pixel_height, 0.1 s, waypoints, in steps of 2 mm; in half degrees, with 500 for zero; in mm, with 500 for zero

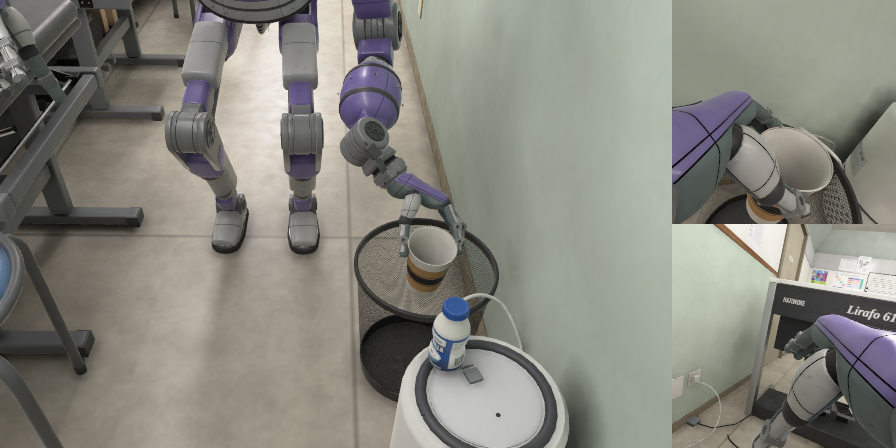R -324 295 582, 53 73 -43, 9 -56 -82, 96, tips 15 -12 123, 21 106 124, 4 106 125, -13 107 122. L 176 668 736, 6 69 -72, -100 0 -8, 75, tips 15 0 125, 21 -92 126, 4 -89 126, -12 -86 122. Camera 1008, 1 64 77, 100 -2 0

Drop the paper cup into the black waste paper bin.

R035086356500500499500r500500500 L429250166500500500486t500496501i500501500m500503500r500499500
